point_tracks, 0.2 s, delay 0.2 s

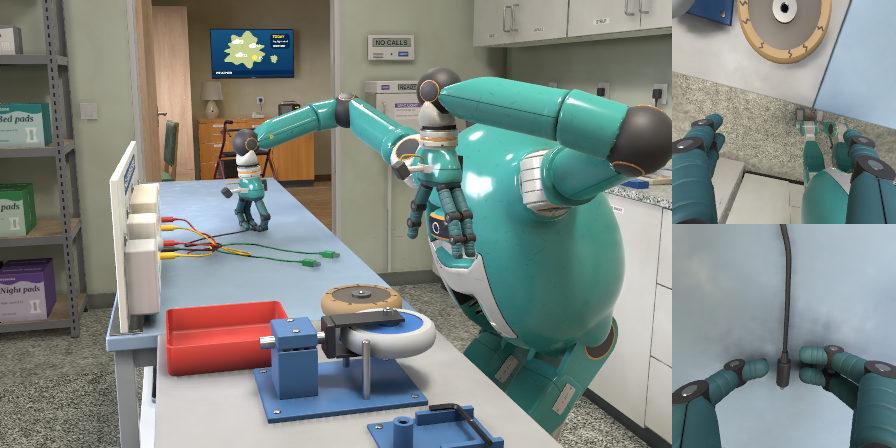R -214 18 1894, 7 96 25, -61 -16 78, 28, tips 0 -23 129, 12 22 130, -12 22 131. L 162 24 1146, 1 98 20, -42 -18 89, 126, tips 0 75 145, 12 -74 147, -12 -74 147. Base. Camera 1260, -1 -98 -20
0: (249.9, 185.5, 1.864)
1: (259.3, 231.2, 1.876)
2: (249.9, 228.2, 1.913)
3: (0.000, -0.023, 0.129)
4: (0.012, 0.022, 0.130)
5: (-0.012, 0.022, 0.131)
10: (437.5, 163.5, 1.122)
11: (412.4, 229.4, 1.211)
12: (462.4, 247.4, 1.082)
13: (0.000, 0.075, 0.145)
14: (0.012, -0.074, 0.147)
15: (-0.012, -0.074, 0.147)
base: (0.000, 0.000, 0.000)

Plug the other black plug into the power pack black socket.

0: (250.3, 186.2, 1.865)
1: (258.7, 231.6, 1.880)
2: (251.0, 229.1, 1.911)
3: (0.000, -0.018, 0.129)
4: (0.012, 0.018, 0.131)
5: (-0.012, 0.017, 0.131)
10: (437.6, 163.5, 1.122)
11: (412.5, 229.4, 1.211)
12: (462.5, 247.4, 1.082)
